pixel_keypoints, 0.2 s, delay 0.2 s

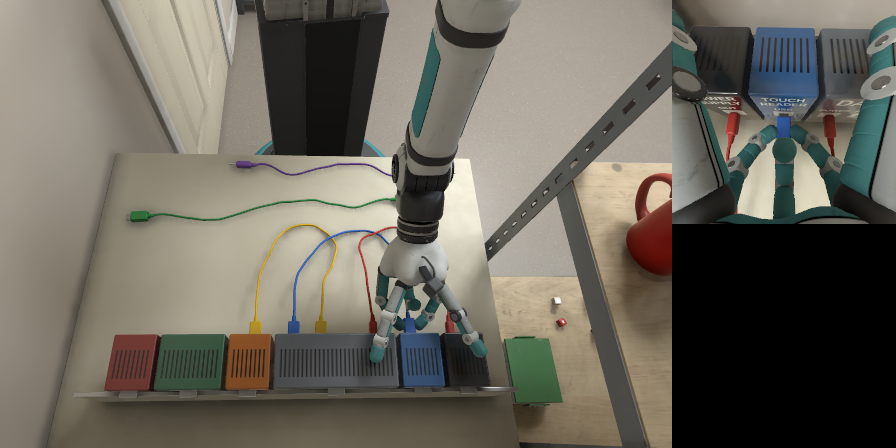R 118 158 699, -1 94 35, -64 -27 72, 91, tips 0 -124 123, 112 -36 129, 9 11 145, 13 -17 93, -15 -5 146. Base. Camera 756, 6 -43 -90

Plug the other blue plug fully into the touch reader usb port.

R578543501601670498547623503t500500499i500500500m503504500r500500500l497498500 B500500500
